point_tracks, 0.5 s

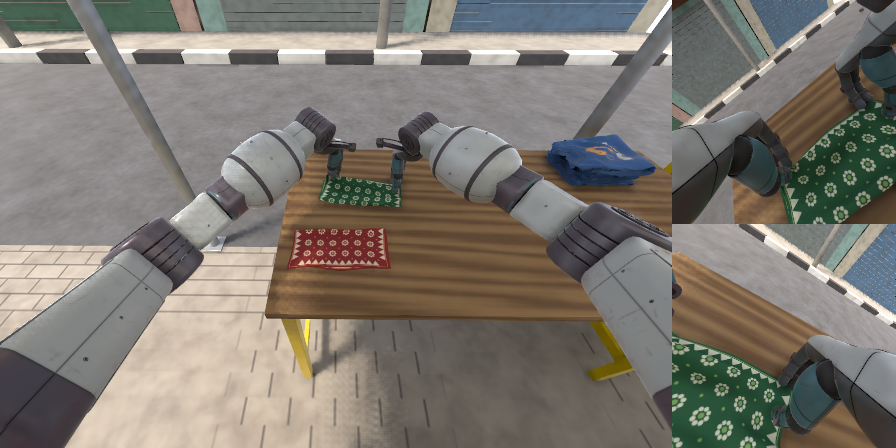R 209 -141 922, -4 78 63, 17 -61 77, 35, tips 21 30 153, 30 84 154, 6 87 155. L -8 -171 897, 0 66 75, -22 73 -65, 0, tips 22 -53 151, 30 -70 153, 6 -67 152. Base. Head 0 48. Camera 1416, 0 -67 -74
0: (401.4, 150.2, 0.847)
1: (394.8, 186.8, 0.901)
2: (394.7, 179.0, 0.943)
3: (0.021, 0.030, 0.153)
4: (0.030, 0.084, 0.154)
5: (0.006, 0.087, 0.155)
10: (332.5, 141.4, 0.807)
11: (331.9, 174.7, 0.891)
12: (333.3, 171.1, 0.904)
13: (0.022, -0.053, 0.151)
14: (0.030, -0.070, 0.153)
15: (0.006, -0.067, 0.152)
base: (0.000, 0.000, 0.000)
head: (0.001, 0.839)

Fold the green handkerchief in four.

0: (401.6, 150.4, 0.850)
1: (395.1, 187.1, 0.902)
2: (395.1, 178.8, 0.948)
4: (0.030, 0.091, 0.156)
10: (332.3, 141.3, 0.808)
11: (331.8, 174.6, 0.891)
12: (333.1, 171.0, 0.904)
13: (0.025, -0.071, 0.144)
14: (0.029, -0.054, 0.147)
15: (0.007, -0.063, 0.150)
head: (-0.002, 0.840)
